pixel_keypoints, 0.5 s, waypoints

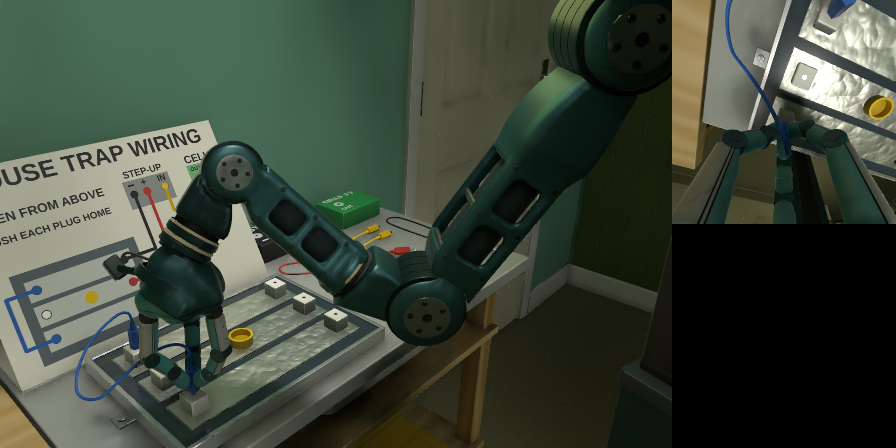R -169 173 689, 0 92 40, 80 -24 55, 7, tips 0 -11 153, 12 7 153, -10 6 152. Camera 510, 0 -92 -40

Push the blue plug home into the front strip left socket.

R346591502344732500369716504t500521487i475485482m523487483
